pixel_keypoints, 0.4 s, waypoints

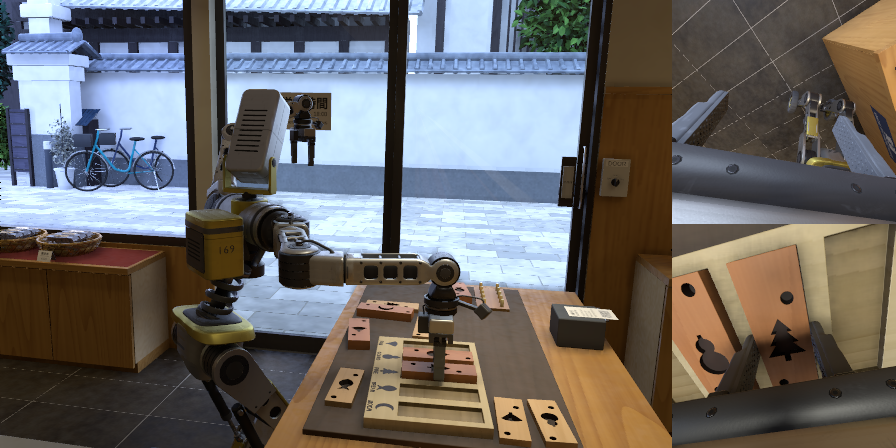R 210 295 1213, -1 99 17, -14 17 -98, 51. L -124 -230 2171, -2 98 19, 55 17 -82, 110. Base. Camera 1403, 2 -98 -19

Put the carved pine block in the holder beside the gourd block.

R603630498600701504601726496 L466356500 B500500500
